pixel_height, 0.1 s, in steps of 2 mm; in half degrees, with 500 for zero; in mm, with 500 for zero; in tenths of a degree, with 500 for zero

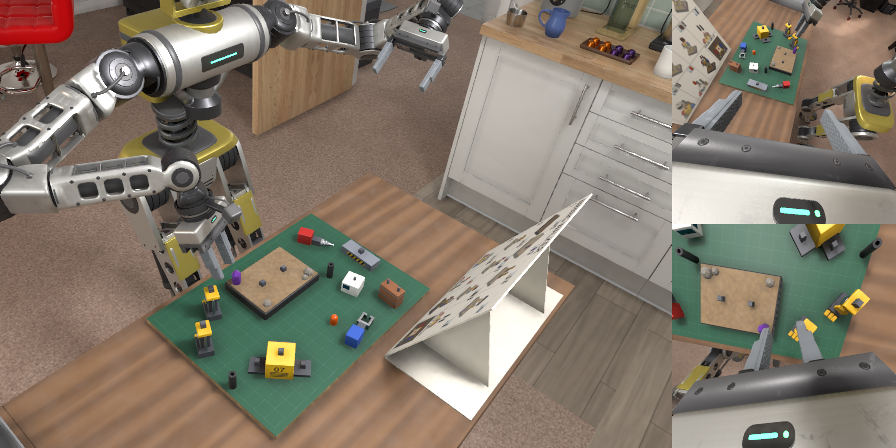R -139 746 742, 32 94 -10, -31 0 -95, 34. L 197 524 1151, -46 59 -66, -82 0 57, 110. Base. Camera 1666, 6 64 76, 99 -10 0

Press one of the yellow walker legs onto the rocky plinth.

R218266461502529504500 L399075571 B500500500
